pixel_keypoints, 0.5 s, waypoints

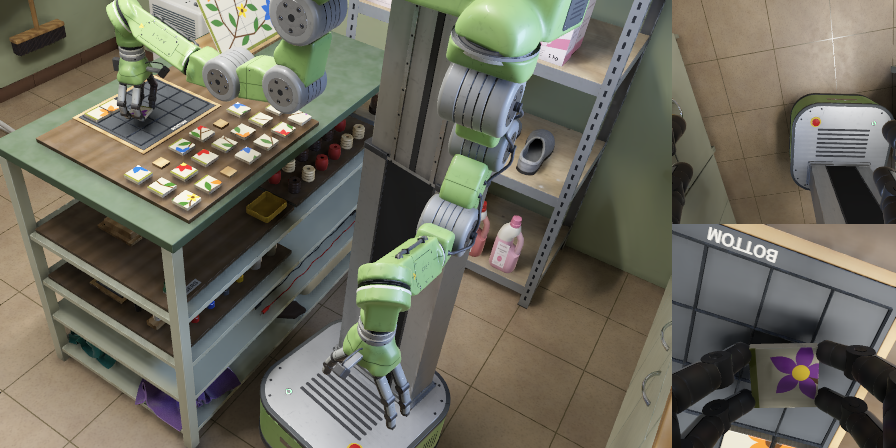R -498 -291 1742, -7 75 66, -23 63 -74, 41, tips 18 -28 146, 18 29 146, -18 29 146, -18 -28 146. L 51 283 1180, -8 75 66, -72 -50 48, 126, tips 18 74 147, 18 -74 147, -18 -74 147, -18 74 147. Base. Camera 1034, 8 -75 -66

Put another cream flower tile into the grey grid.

R291243530293298523300310535t500515496i500477493m500477493r500522493 B500500500
